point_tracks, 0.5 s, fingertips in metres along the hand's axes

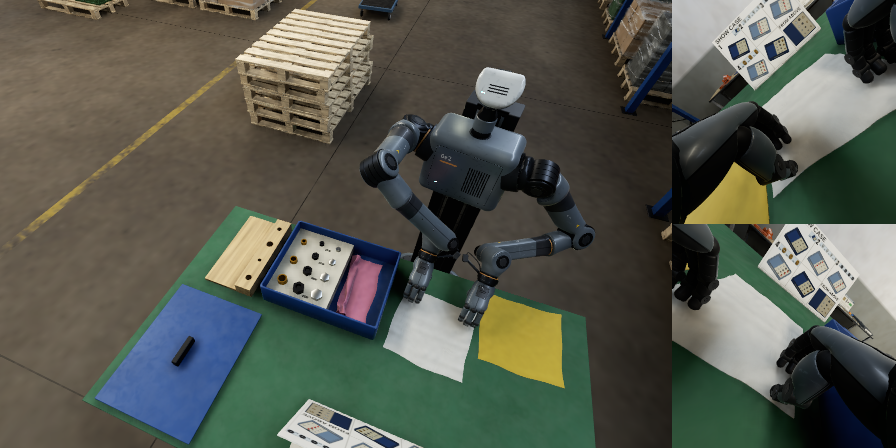R 287 250 1282, -10 74 66, -45 56 -70, 28, tips 16 24 124, 25 68 125, 6 68 124, -14 68 121. L 440 310 1237, -10 74 67, 45 -56 69, 27, tips 17 -24 124, 25 -68 125, 6 -69 125, -15 -68 121. Base. Camera 1985, 3 -65 -76
0: (425.1, 271.5, 1.202)
1: (418.1, 289.0, 1.298)
2: (414.1, 298.5, 1.265)
3 thumb: (0.016, 0.024, 0.124)
4 index: (0.025, 0.068, 0.125)
5 middle: (0.006, 0.068, 0.124)
6 ring: (-0.014, 0.068, 0.121)
10: (476.3, 292.1, 1.158)
11: (465.2, 308.6, 1.254)
12: (462.4, 318.8, 1.221)
13 thumb: (0.017, -0.024, 0.124)
14 index: (0.025, -0.068, 0.125)
15 middle: (0.006, -0.069, 0.125)
16 ring: (-0.015, -0.068, 0.121)
base: (0.000, 0.000, 0.000)

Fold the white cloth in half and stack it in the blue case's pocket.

0: (425.2, 271.5, 1.196)
1: (418.4, 288.4, 1.295)
2: (413.9, 299.2, 1.257)
3 thumb: (0.016, 0.018, 0.125)
6 ring: (-0.015, 0.068, 0.121)
10: (476.9, 292.5, 1.150)
11: (465.9, 308.6, 1.248)
12: (462.7, 319.7, 1.213)
13 thumb: (0.017, -0.022, 0.125)
15 middle: (0.006, -0.068, 0.125)
